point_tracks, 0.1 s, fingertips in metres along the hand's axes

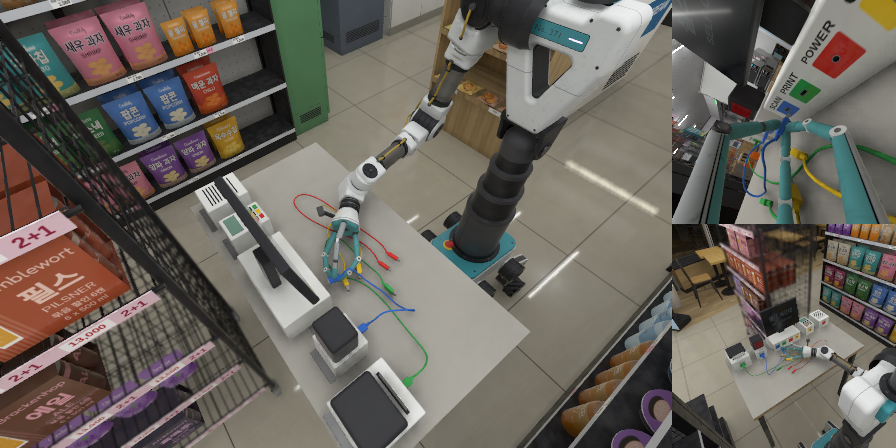R -3 136 844, -19 84 -51, 11 54 83, 4, tips 0 -11 198, 4 6 197, -5 6 197. Base. Camera 801, -6 -60 -80
0: (342.4, 235.9, 0.906)
1: (333.3, 274.1, 0.834)
2: (334.4, 277.9, 0.854)
3 thumb: (0.000, -0.011, 0.198)
4 index: (0.004, 0.006, 0.197)
5 middle: (-0.005, 0.006, 0.197)
base: (0.000, 0.000, 0.000)

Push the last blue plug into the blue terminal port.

0: (341.6, 237.1, 0.904)
1: (332.1, 274.8, 0.828)
2: (333.7, 280.1, 0.857)
3 thumb: (0.000, 0.008, 0.191)
4 index: (-0.015, -0.009, 0.187)
5 middle: (0.014, -0.008, 0.187)
